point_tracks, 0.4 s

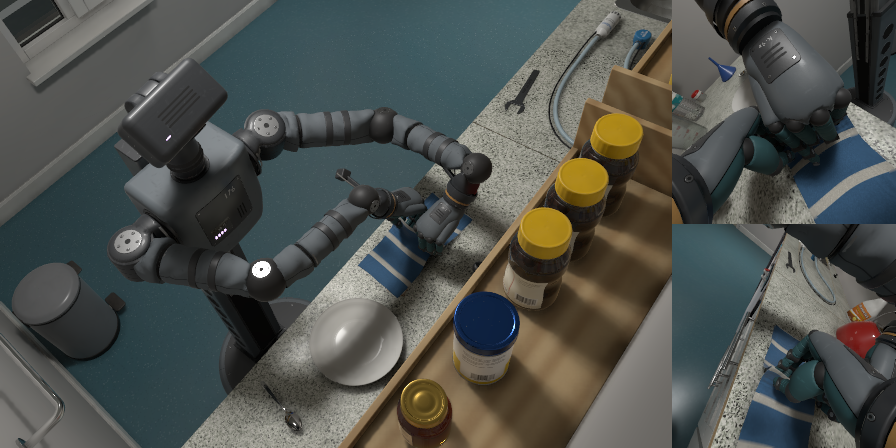R 159 -10 1398, 15 55 82, 78 -57 23, 2, tips 14 31 124, 21 48 125, 4 49 126, -13 48 122, -28 88 110. L 210 40 1358, 9 54 84, 78 -56 27, 0, tips 16 -35 124, 22 -51 126, 3 -48 126, -12 -47 122, -27 -49 109. Camera 2136, -14 -56 -82
0: (400.0, 187.9, 1.300)
1: (399.8, 221.3, 1.396)
2: (406.9, 216.0, 1.401)
3: (0.014, 0.031, 0.124)
4: (0.021, 0.048, 0.125)
5: (0.004, 0.049, 0.126)
6: (-0.013, 0.048, 0.122)
7: (-0.028, 0.088, 0.110)
10: (430.2, 211.5, 1.257)
11: (431.1, 238.3, 1.361)
12: (424.5, 243.3, 1.355)
13: (0.016, -0.035, 0.124)
14: (0.022, -0.051, 0.126)
15: (0.003, -0.048, 0.126)
16: (-0.012, -0.047, 0.122)
17: (-0.027, -0.049, 0.109)

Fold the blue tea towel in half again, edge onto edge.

0: (399.9, 183.6, 1.287)
1: (399.9, 217.4, 1.383)
2: (406.5, 212.4, 1.388)
3: (0.020, 0.068, 0.107)
4: (0.019, 0.027, 0.114)
5: (0.005, 0.036, 0.119)
6: (-0.011, 0.043, 0.120)
7: (-0.028, 0.089, 0.110)
10: (430.2, 206.8, 1.243)
11: (431.2, 234.3, 1.347)
12: (424.6, 239.3, 1.341)
13: (0.019, -0.072, 0.106)
14: (0.019, -0.026, 0.113)
15: (0.005, -0.037, 0.120)
